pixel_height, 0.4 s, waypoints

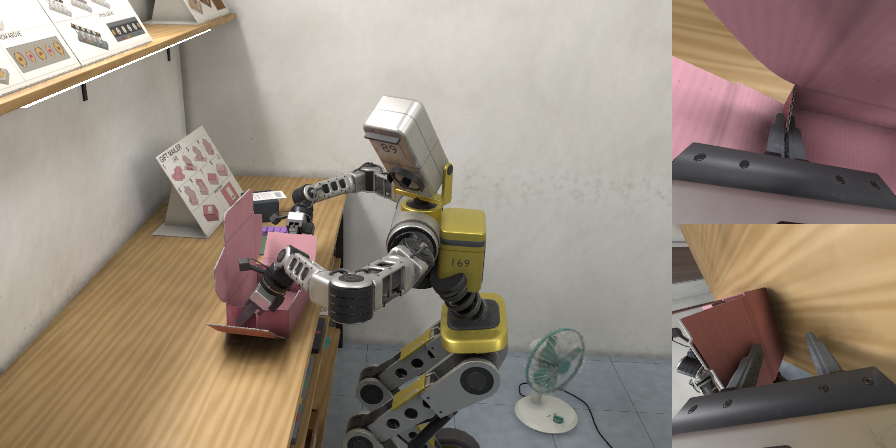R -122 808 1745, -15 62 -77, 12 78 61, 60. L -223 820 1429, -61 78 13, 21 0 98, 2. Base. Camera 863, 0 37 93, 100 0 0

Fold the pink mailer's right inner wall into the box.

R286257085498500500501 L242320037500500502498 B500500500
